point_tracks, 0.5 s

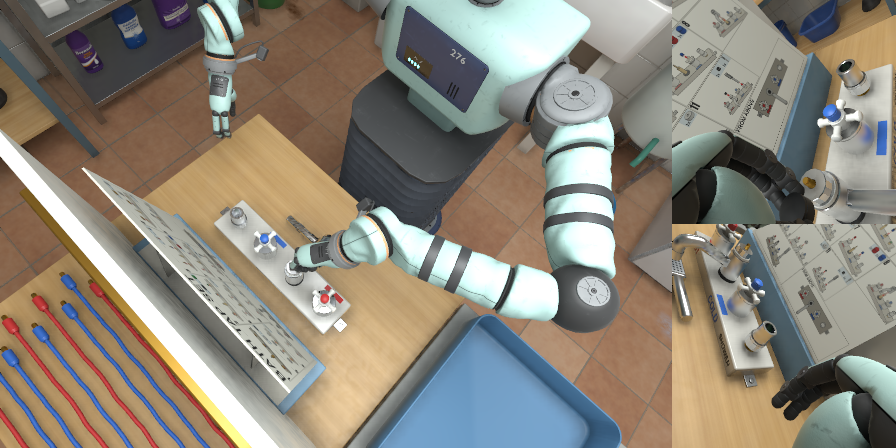R -238 -224 859, -9 38 92, -17 90 -39, 45, tips 12 10 105, 20 68 106, 5 68 105. L -47 79 755, -8 37 92, 99 -7 11, 16, tips 13 -24 104, 21 -52 105, 5 -53 105. Base. Camera 881, 9 -38 -92
0: (217.4, 83.6, 0.749)
1: (231.8, 110.4, 0.872)
2: (223.6, 134.0, 0.847)
3: (0.012, 0.010, 0.105)
4: (0.020, 0.068, 0.106)
5: (0.005, 0.068, 0.105)
10: (312.2, 243.5, 0.644)
11: (319.9, 262.8, 0.757)
12: (301.6, 264.3, 0.753)
13: (0.013, -0.024, 0.104)
14: (0.021, -0.052, 0.105)
15: (0.005, -0.053, 0.105)
base: (0.000, 0.000, 0.000)

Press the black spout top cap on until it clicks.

0: (217.3, 83.6, 0.749)
1: (231.6, 110.3, 0.872)
2: (223.6, 134.1, 0.847)
5: (0.005, 0.069, 0.105)
10: (290.9, 238.9, 0.641)
11: (297.7, 259.4, 0.753)
12: (286.9, 260.2, 0.751)
13: (0.015, -0.041, 0.098)
14: (0.018, -0.043, 0.102)
15: (0.005, -0.044, 0.101)
